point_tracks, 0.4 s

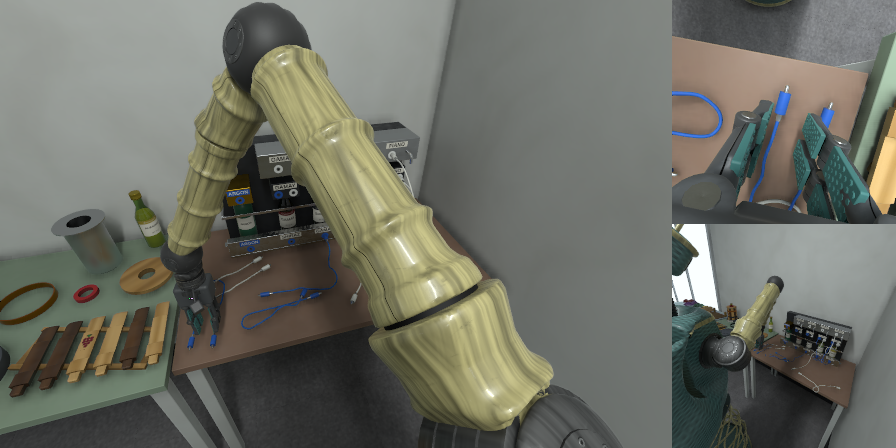R -346 262 811, 1 84 54, -99 10 -13, 34. Base. Head -42 37. Camera 762, 0 -80 -60
0: (194.1, 288.2, 0.746)
1: (216.4, 319.4, 0.814)
2: (195.5, 322.2, 0.807)
base: (0.000, 0.000, 0.000)
head: (-0.734, 0.646)

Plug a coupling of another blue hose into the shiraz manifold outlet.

0: (200.3, 296.9, 0.770)
1: (221.7, 325.9, 0.840)
2: (201.4, 329.0, 0.832)
head: (-0.732, 0.646)
